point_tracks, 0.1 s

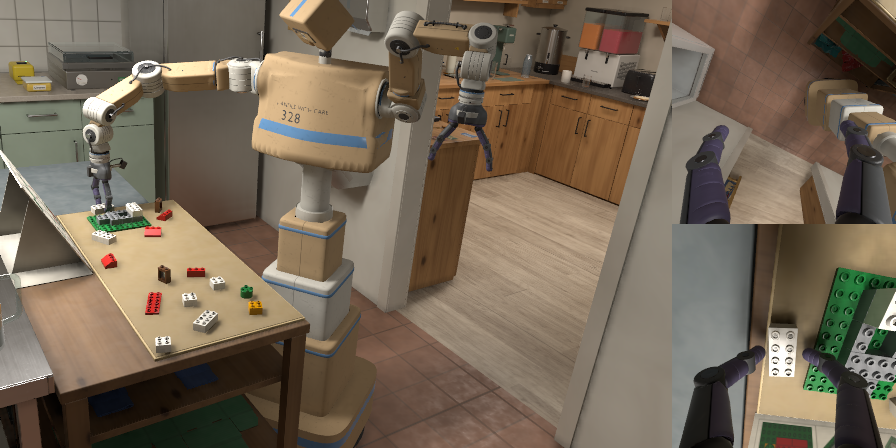R -745 -61 2043, -8 92 39, 66 34 -66, 43, tips 0 -30 146, 0 30 147. L 315 -161 1618, -9 92 39, -93 -22 30, 126, tips 0 75 146, 0 -74 147. Base. Camera 831, 9 -92 -38
0: (99.5, 168.3, 1.996)
1: (97.6, 200.9, 2.064)
2: (105.9, 207.2, 2.022)
3: (0.000, -0.030, 0.146)
4: (0.000, 0.030, 0.147)
10: (467.5, 112.7, 1.572)
11: (431.3, 154.1, 1.640)
12: (488.4, 164.9, 1.596)
13: (0.000, 0.075, 0.146)
14: (0.000, -0.074, 0.147)
base: (0.000, 0.000, 0.000)

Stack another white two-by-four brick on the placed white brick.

0: (99.5, 168.2, 1.996)
1: (97.8, 201.1, 2.062)
2: (105.4, 206.9, 2.023)
3: (0.000, -0.025, 0.146)
4: (0.000, 0.025, 0.147)
10: (467.4, 112.7, 1.572)
11: (431.3, 154.2, 1.640)
12: (488.4, 164.9, 1.596)
